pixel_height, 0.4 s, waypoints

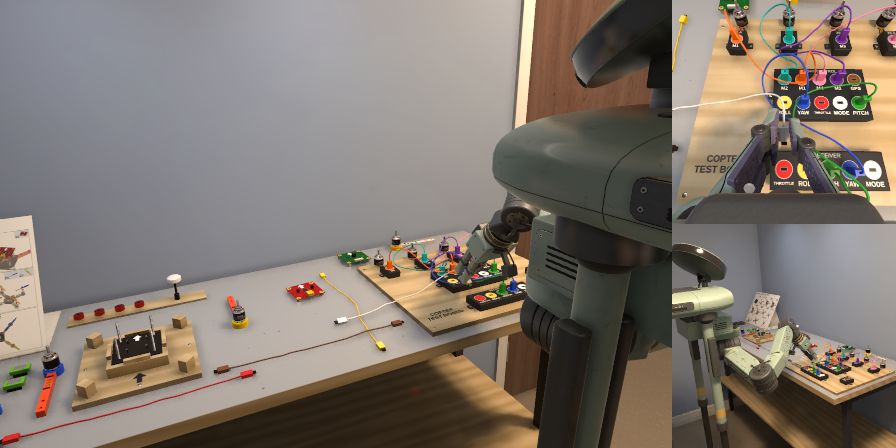R 291 461 998, -24 79 57, 92 0 38, 13. Base. Camera 539, -1 31 95, 100 5 0

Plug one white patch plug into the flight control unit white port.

R466270078499501500498 B500500500
